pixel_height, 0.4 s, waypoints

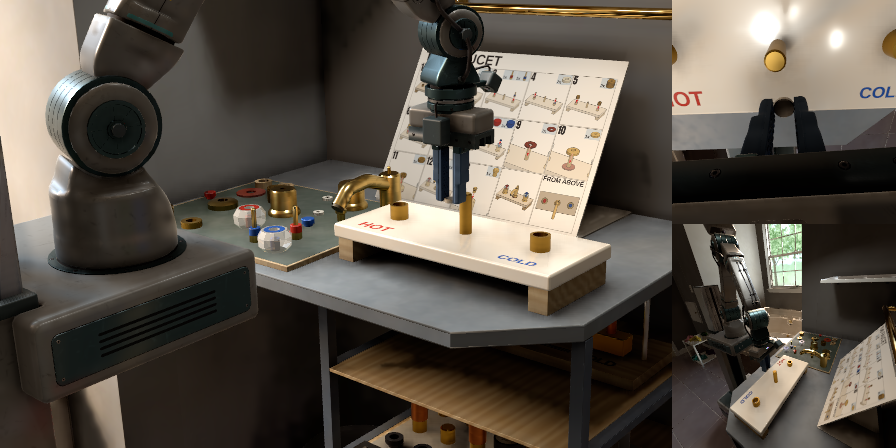R 146 365 1299, 0 100 1, 76 1 -66, 17. Base. Camera 496, -1 30 95, 100 4 0

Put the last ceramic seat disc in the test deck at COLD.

R519198127500505499483 B500500500
